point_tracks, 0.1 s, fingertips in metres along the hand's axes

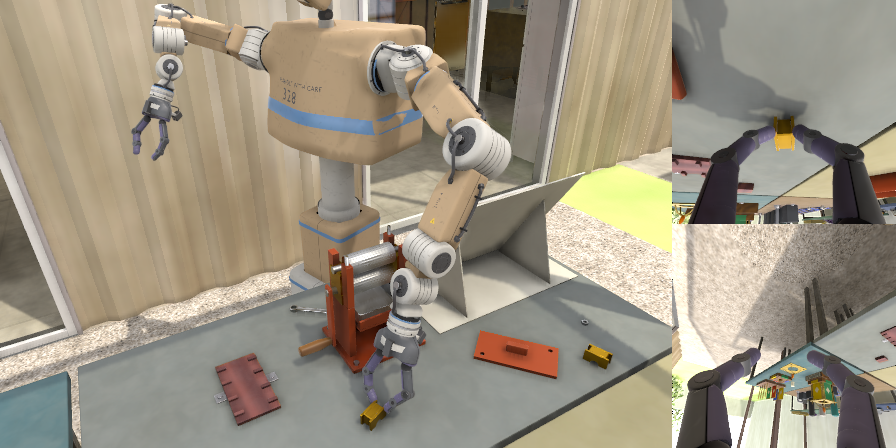R -518 -196 1330, -28 96 5, 86 27 -43, 54, tips 0 -35 146, 0 35 146. L 87 340 939, -24 96 17, 74 30 -61, 19, tips 0 18 145, 0 -17 146. Base. Camera 788, -5 -87 -49
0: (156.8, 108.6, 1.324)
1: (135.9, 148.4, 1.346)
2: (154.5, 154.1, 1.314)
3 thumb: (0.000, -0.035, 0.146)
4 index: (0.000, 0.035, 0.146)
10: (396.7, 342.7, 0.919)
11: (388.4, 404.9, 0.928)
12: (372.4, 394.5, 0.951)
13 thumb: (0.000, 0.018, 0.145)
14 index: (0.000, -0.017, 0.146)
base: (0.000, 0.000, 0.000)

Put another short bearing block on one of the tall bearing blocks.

0: (156.8, 108.5, 1.324)
1: (135.9, 148.4, 1.346)
2: (154.6, 154.1, 1.314)
4 index: (0.000, 0.036, 0.146)
10: (396.5, 342.4, 0.919)
11: (385.2, 402.6, 0.932)
12: (375.4, 396.2, 0.946)
13 thumb: (0.000, -0.012, 0.128)
14 index: (0.000, 0.026, 0.117)
